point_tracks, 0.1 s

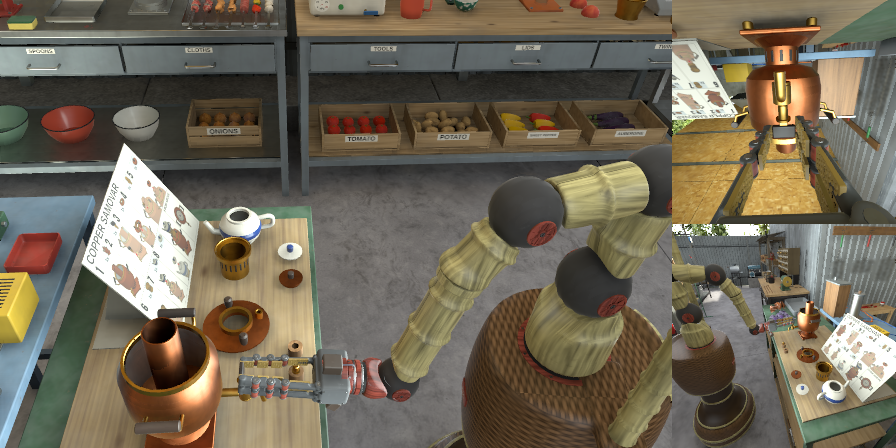R -155 272 1062, -99 -7 -16, 7 65 -76, 35. Camera 1072, 3 -76 -65
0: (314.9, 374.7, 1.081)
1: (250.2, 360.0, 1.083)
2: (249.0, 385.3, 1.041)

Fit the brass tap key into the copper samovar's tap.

0: (314.7, 376.6, 1.084)
1: (249.9, 369.8, 1.073)
2: (249.4, 379.0, 1.058)
